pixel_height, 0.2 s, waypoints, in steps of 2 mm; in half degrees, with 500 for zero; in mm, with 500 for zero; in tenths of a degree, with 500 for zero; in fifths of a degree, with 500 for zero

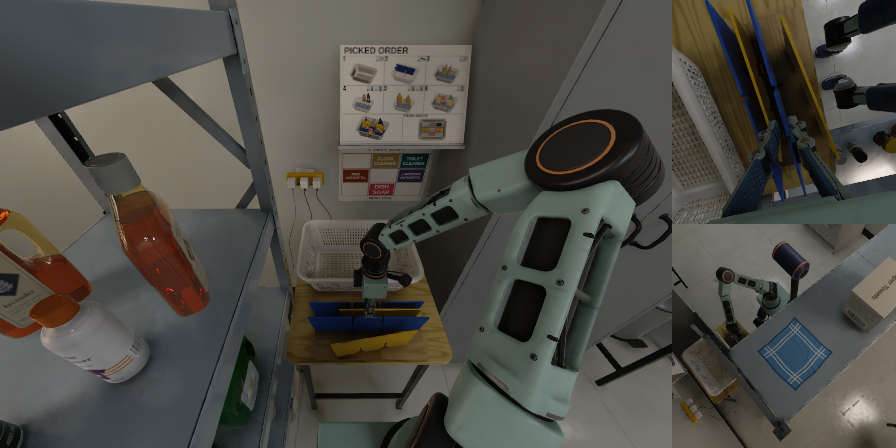R 100 665 390, 1 100 -1, -1 -1 -100, 16. Base. Head 0 40. Camera 1536, 0 65 76, 100 0 0

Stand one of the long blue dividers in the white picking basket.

R367310425502501500500 B500500500 E502499
